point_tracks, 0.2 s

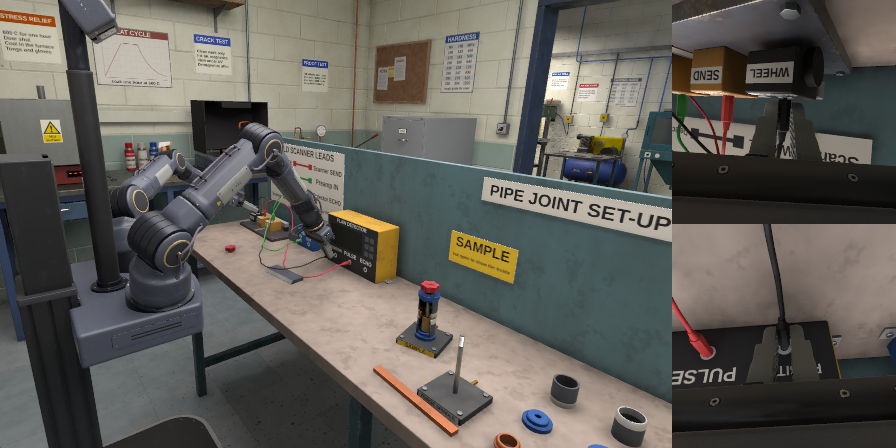R -26 104 1430, 35 77 53, -62 -24 75, 10. L -372 -67 1881, 86 44 26, -14 -29 95, 11. Base. Camera 1401, 3 -96 -28
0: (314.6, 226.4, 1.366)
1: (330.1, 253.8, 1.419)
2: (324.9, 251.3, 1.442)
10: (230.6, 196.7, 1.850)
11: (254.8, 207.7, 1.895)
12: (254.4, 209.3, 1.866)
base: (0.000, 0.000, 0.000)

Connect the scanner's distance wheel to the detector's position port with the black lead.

0: (320.1, 225.7, 1.378)
1: (335.1, 251.9, 1.436)
2: (331.6, 250.2, 1.451)
10: (230.5, 200.6, 1.854)
11: (254.4, 212.3, 1.894)
12: (254.2, 213.4, 1.874)
